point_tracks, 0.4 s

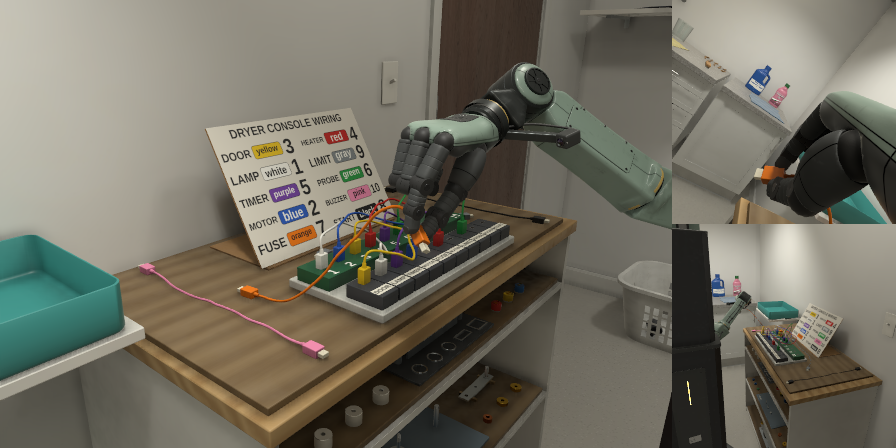R 99 -1 646, -39 92 -6, -63 -32 -71, 2, tips 19 41 149, 21 71 150, 8 54 76, -13 51 67. Base. Camera 1267, 0 -95 -32
0: (457.5, 129.4, 0.653)
1: (424.0, 225.2, 0.654)
2: (414.0, 219.1, 0.638)
3: (0.019, 0.041, 0.149)
4: (0.021, 0.071, 0.150)
5: (0.008, 0.054, 0.076)
6: (-0.013, 0.051, 0.067)
base: (0.000, 0.000, 0.000)

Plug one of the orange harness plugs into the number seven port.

0: (497.4, 47.7, 0.627)
1: (451.4, 134.5, 0.603)
2: (443.0, 122.3, 0.591)
3: (0.024, 0.075, 0.134)
4: (0.028, 0.039, 0.135)
